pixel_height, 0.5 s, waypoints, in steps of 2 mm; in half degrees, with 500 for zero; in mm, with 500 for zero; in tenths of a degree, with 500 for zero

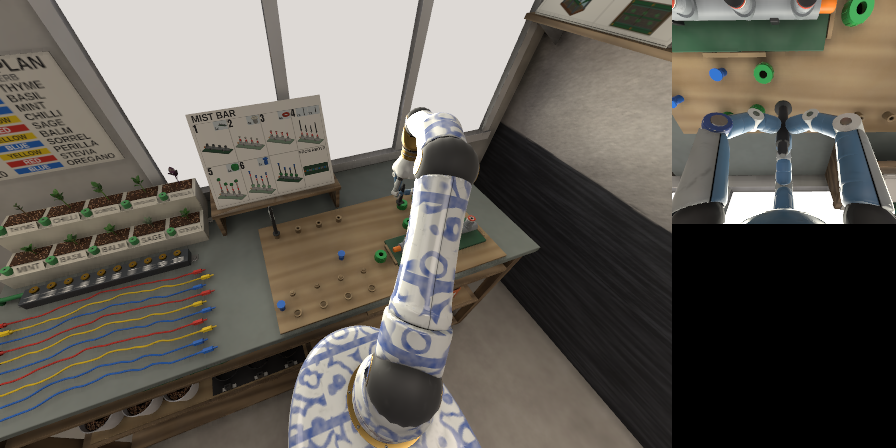R 219 598 658, 0 100 0, -98 0 19, 8, tips 0 -13 132, 10 5 132, -11 6 132. Base. Camera 1514, 0 75 66, 100 0 0

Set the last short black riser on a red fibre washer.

R447201467500500500492t500505497i493495495m507496495 B500500500
